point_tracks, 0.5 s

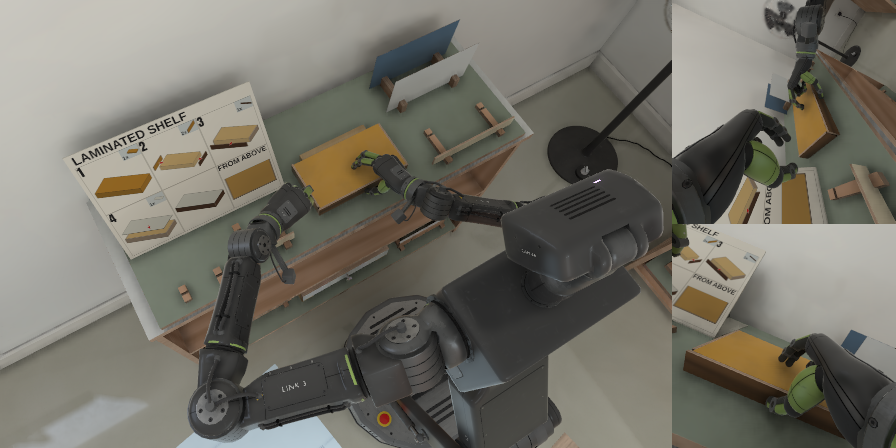R 69 -122 1308, -58 6 81, -40 -89 -23, 56, tips 15 8 124, 24 79 126, 7 79 125, -10 40 66, -22 39 59. L -99 -45 1150, -14 -19 97, -80 60 0, 34, tips 15 -22 124, 23 -71 126, 6 -72 125, -10 -40 66, -21 -39 59. Base. Camera 1222, 5 -37 -93
0: (393.2, 168.9, 1.211)
1: (367.6, 189.0, 1.317)
2: (356.0, 162.1, 1.299)
3: (0.015, 0.008, 0.124)
4: (0.024, 0.079, 0.126)
5: (0.007, 0.079, 0.125)
6: (-0.010, 0.040, 0.066)
7: (-0.022, 0.039, 0.059)
10: (295.0, 211.9, 1.034)
11: (281.9, 210.3, 1.150)
12: (301.0, 195.9, 1.150)
13: (0.015, -0.022, 0.124)
14: (0.023, -0.071, 0.126)
15: (0.006, -0.072, 0.125)
16: (-0.010, -0.040, 0.066)
17: (-0.021, -0.039, 0.059)
base: (0.000, 0.000, 0.000)

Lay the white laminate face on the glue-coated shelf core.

0: (406.6, 158.9, 1.148)
1: (379.1, 177.6, 1.255)
2: (369.4, 155.5, 1.242)
3: (0.015, 0.017, 0.125)
4: (0.024, 0.075, 0.125)
5: (0.006, 0.076, 0.125)
7: (-0.021, 0.039, 0.059)
10: (294.7, 211.3, 1.035)
11: (281.7, 209.9, 1.151)
12: (300.7, 195.6, 1.151)
